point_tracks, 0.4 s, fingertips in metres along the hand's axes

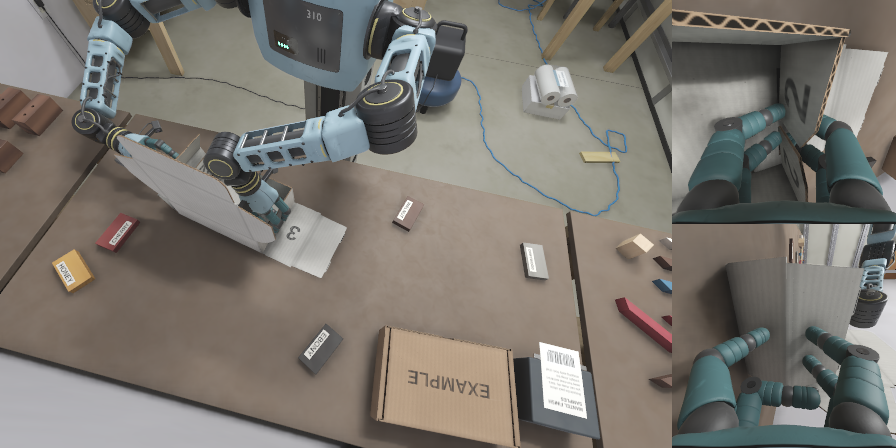R -390 -131 735, 88 48 1, 21 -37 -90, 36, tips 19 -22 127, 19 30 131, -19 29 131, -19 22 85. L -146 -4 742, 28 57 77, 86 21 -47, 0, tips 19 8 129, 19 -5 128, -19 -9 131, -19 6 129. Base. Camera 1489, 6 -45 -89
0: (131.2, 145.5, 0.733)
1: (177.9, 175.1, 0.760)
2: (171.7, 162.8, 0.710)
3 thumb: (0.019, -0.022, 0.127)
4 index: (0.019, 0.030, 0.131)
5 middle: (-0.019, 0.029, 0.131)
6 ring: (-0.019, 0.022, 0.085)
10: (251.7, 189.6, 0.649)
11: (278.9, 222.4, 0.737)
12: (272.7, 220.6, 0.747)
13 thumb: (0.019, 0.008, 0.129)
14 index: (0.019, -0.005, 0.128)
15 middle: (-0.019, -0.009, 0.131)
16 ring: (-0.019, 0.006, 0.129)
base: (0.000, 0.000, 0.000)

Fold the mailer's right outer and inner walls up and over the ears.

0: (134.5, 138.9, 0.688)
1: (182.1, 175.4, 0.748)
2: (183.4, 167.4, 0.700)
5 middle: (-0.019, 0.030, 0.131)
6 ring: (-0.019, 0.022, 0.086)
10: (255.9, 191.9, 0.651)
11: (280.1, 223.7, 0.743)
12: (273.7, 221.7, 0.751)
13 thumb: (0.020, -0.012, 0.117)
14 index: (0.019, 0.006, 0.124)
15 middle: (-0.019, -0.001, 0.128)
16 ring: (-0.019, -0.008, 0.121)
